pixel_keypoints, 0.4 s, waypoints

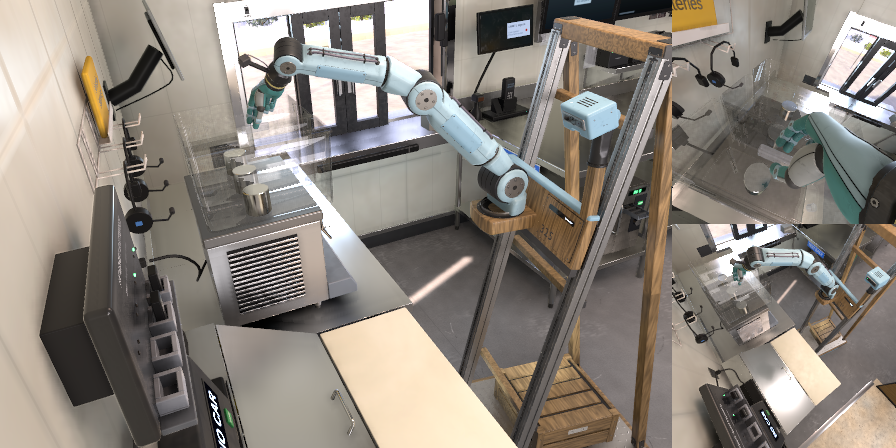R -232 -291 1480, -27 89 35, -36 -44 82, 24, tips 15 26 124, 23 67 125, 6 65 125, -10 40 66, -21 39 59. Camera 1121, -8 -86 -50

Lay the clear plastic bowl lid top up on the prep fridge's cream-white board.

R428291504420355508417350501t499506500i500494500m500492500r500500500l500500500
